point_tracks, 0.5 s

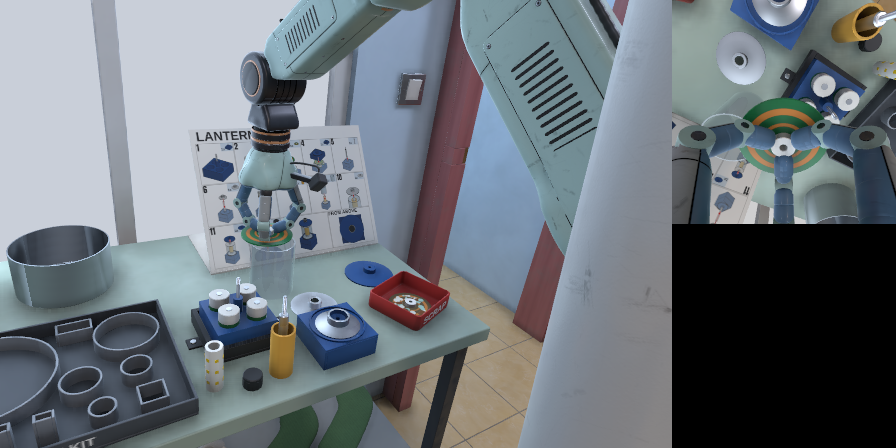R -116 17 758, -10 91 41, -85 14 -51, 17, tips 0 -17 132, 14 8 132, -14 8 132. Camera 503, 10 -91 -41
0: (268.7, 164.4, 0.708)
1: (275.9, 231.4, 0.767)
2: (255.5, 234.7, 0.748)
3: (0.000, -0.017, 0.132)
4: (0.014, 0.008, 0.132)
5: (-0.014, 0.008, 0.132)

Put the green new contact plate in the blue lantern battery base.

0: (239.4, 203.5, 0.672)
1: (244.8, 271.9, 0.726)
2: (231.6, 274.6, 0.715)
3: (0.000, -0.014, 0.130)
4: (0.009, 0.005, 0.129)
5: (-0.010, 0.005, 0.129)
